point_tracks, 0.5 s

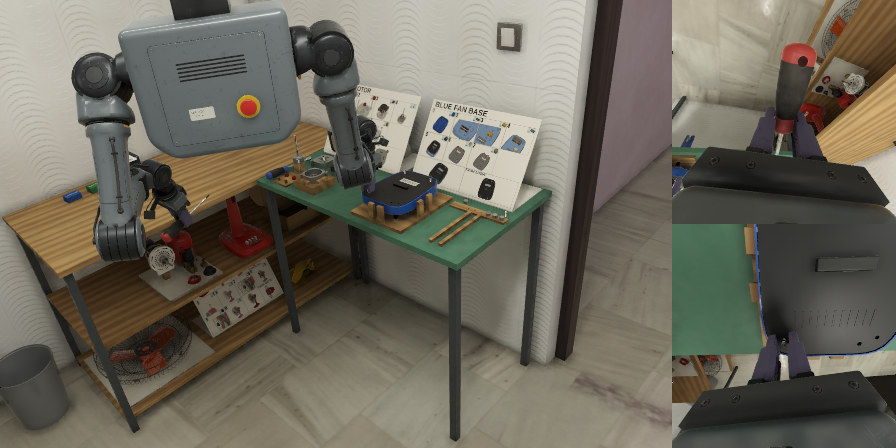R 107 -122 1840, 11 86 51, 79 23 -57, 16. L -464 -14 1684, 16 59 79, -82 -37 44, 27. Base. Camera 933, -11 -86 -51
0: (364.2, 153.2, 1.779)
1: (362.7, 185.4, 1.850)
2: (371.6, 187.5, 1.830)
10: (166.9, 193.3, 1.589)
11: (177.3, 215.5, 1.694)
12: (188.0, 221.0, 1.674)
base: (0.000, 0.000, 0.000)

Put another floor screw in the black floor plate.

0: (363.5, 146.6, 1.768)
1: (362.0, 179.2, 1.839)
2: (370.9, 181.3, 1.819)
10: (166.9, 193.3, 1.589)
11: (180.3, 217.0, 1.688)
12: (184.9, 219.4, 1.680)
